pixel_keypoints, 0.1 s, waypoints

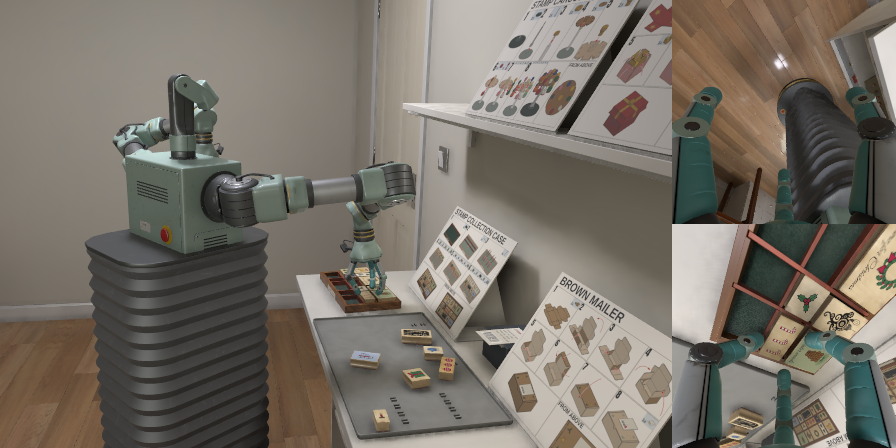R 98 190 1794, 10 97 21, 96 -15 22, 53, tips 0 -34 146, 30 18 147, -30 17 147. L -427 -116 1990, -1 97 25, 100 -1 9, 142, tips 0 82 147, 71 -41 147, -71 -41 147. Base. Camera 1507, 2 -97 -25

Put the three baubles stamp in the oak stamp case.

R534533474527596475549590475t500502500i499499500m502499500 L368391500394445500344446500 B500500500
